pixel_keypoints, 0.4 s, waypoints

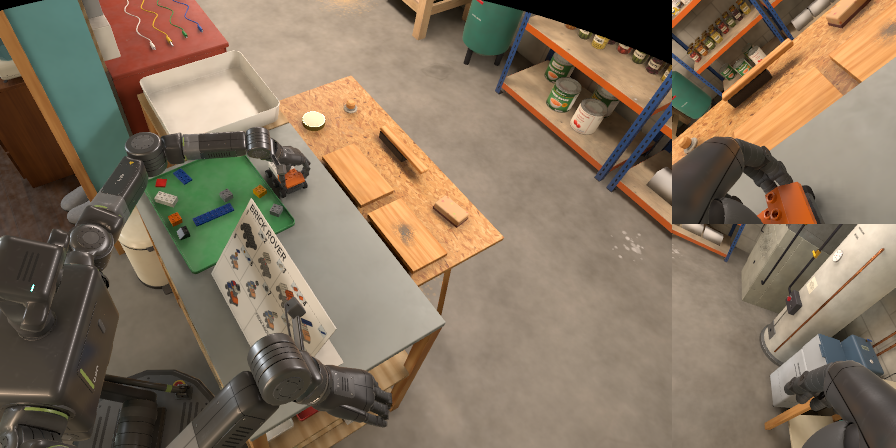R 16 294 842, -6 58 81, 100 1 7, 96, tips 15 -12 123, 21 106 124, 4 106 125, -13 107 122, -28 104 102. L -135 -147 1611, -6 58 81, -84 40 -35, 57, tips 15 -10 125, 23 -82 125, 6 -82 125, -10 -42 56, -22 -42 51. Base. Camera 1298, 6 -58 -81

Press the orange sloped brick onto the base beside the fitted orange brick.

R515724500 L456395510449439511464428507t504453486i498526495m500525493r500500500l500500500 B500500500
